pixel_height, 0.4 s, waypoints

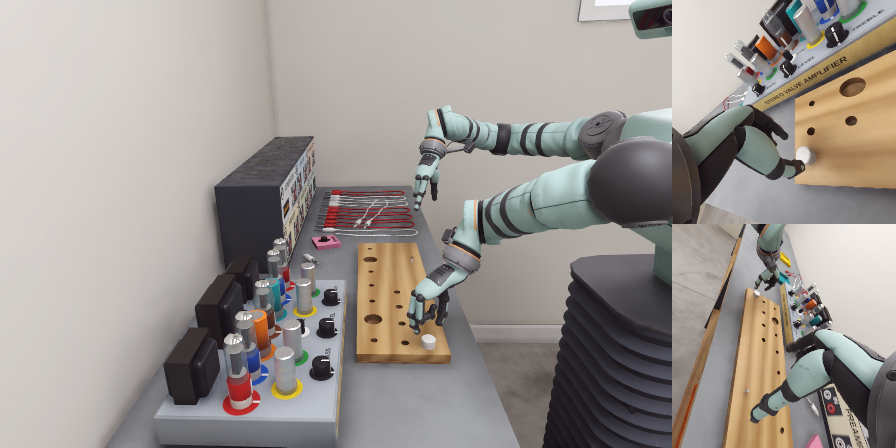R 208 313 983, -1 100 -1, -60 -1 -80, 61, tips 13 -11 103, 13 89 104, 5 37 62. L 148 428 636, 0 100 0, 88 0 48, 23, tips 12 -15 104, 13 -63 105, 5 -37 62. Base. Camera 494, -1 35 94, 100 3 0

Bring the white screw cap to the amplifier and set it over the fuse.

R424201181500500500499t500500500i500500500m500500500 L427338035500500501501t500500500i500500500m500500499 B500500500
